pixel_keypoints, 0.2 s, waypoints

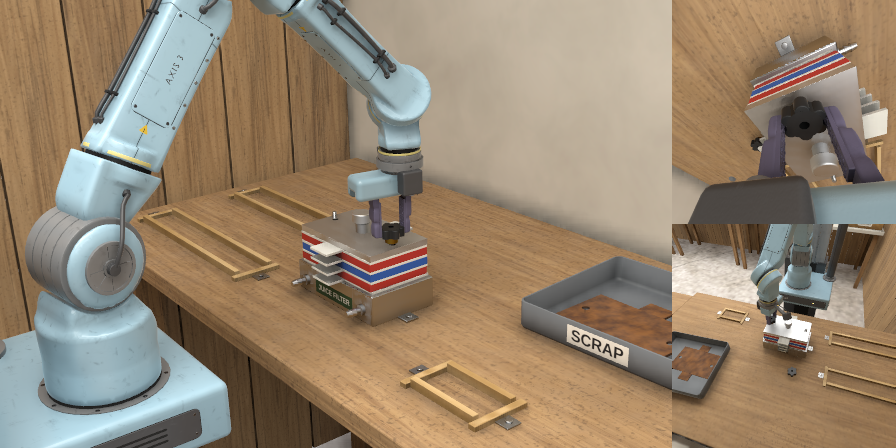R 98 1 1406, 5 94 35, -92 18 -35, 35. Base. Camera 634, -5 -94 -35

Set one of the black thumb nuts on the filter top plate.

R563389493572503485558504501
